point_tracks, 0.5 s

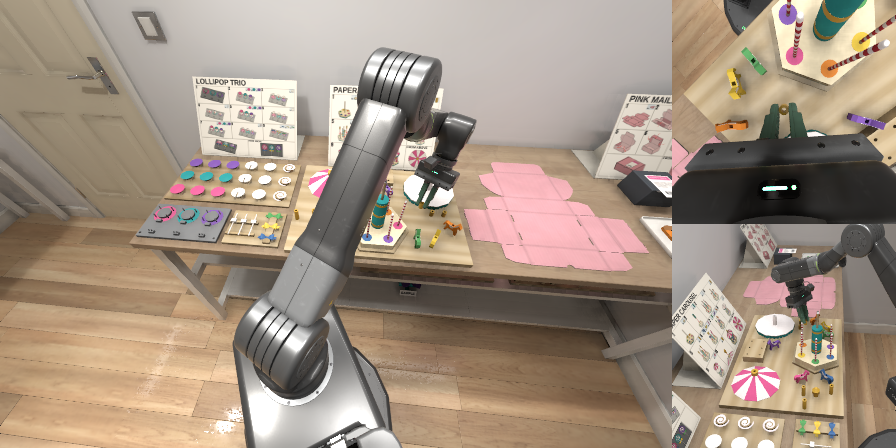R 272 -69 812, -22 79 57, -75 -51 42, 13. Camera 685, 0 -64 -77
0: (439.3, 165.6, 0.744)
1: (426.9, 203.5, 0.805)
2: (417.4, 198.5, 0.819)

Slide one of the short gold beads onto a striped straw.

0: (435.4, 148.3, 0.658)
1: (418.5, 191.2, 0.720)
2: (410.1, 185.5, 0.735)
